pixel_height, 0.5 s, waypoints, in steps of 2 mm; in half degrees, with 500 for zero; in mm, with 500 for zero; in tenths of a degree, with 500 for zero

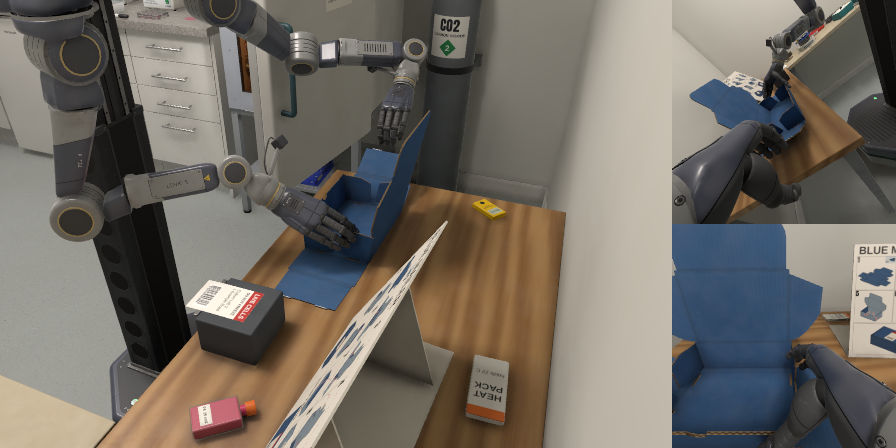R -17 642 958, 46 78 41, 75 -9 -66, 96, tips 15 -24 116, 23 112 120, 3 118 119, -13 109 120, -28 107 100. L 134 604 1323, -8 98 -20, 36 22 91, 52, tips 15 -13 125, 21 -80 125, 4 -81 125, -12 -81 122, -28 -83 109. Base. Camera 1507, 0 56 83, 100 1 0

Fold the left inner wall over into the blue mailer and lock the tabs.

R330225432501500500500t500500500i499501500m501497501r500500500 L388153431480501509500t500500500i500501500m500500500r500500500 B500500500
